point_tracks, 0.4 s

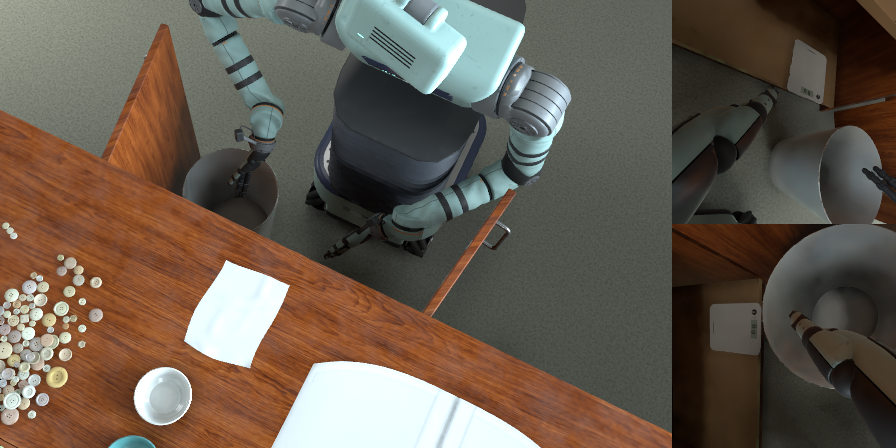R -202 -71 1790, 10 99 -9, -49 12 86, 22, tips 47 87 62, 22 118 84, 3 126 89. L -12 -1 1777, -80 -47 36, 28 -84 -47, 25, tips 47 -87 63, 22 -121 81, 3 -129 85. Camera 2067, 6 -35 -93
0: (247.3, 145.0, 1.801)
1: (255.2, 192.2, 1.772)
2: (248.3, 195.0, 1.809)
3: (0.047, 0.087, 0.062)
4: (0.022, 0.118, 0.084)
5: (0.003, 0.126, 0.089)
10: (371.1, 246.8, 1.733)
11: (332.8, 214.7, 1.766)
12: (327.5, 230.5, 1.787)
13: (0.047, -0.087, 0.063)
14: (0.022, -0.121, 0.081)
15: (0.003, -0.129, 0.085)

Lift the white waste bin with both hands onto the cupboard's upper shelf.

0: (250.9, 159.7, 1.832)
1: (264.5, 205.3, 1.806)
2: (257.3, 208.4, 1.843)
4: (0.023, 0.120, 0.082)
5: (0.003, 0.129, 0.085)
10: (371.1, 246.9, 1.734)
11: (332.7, 215.0, 1.767)
12: (327.5, 230.6, 1.788)
14: (0.022, -0.121, 0.082)
15: (0.003, -0.128, 0.086)
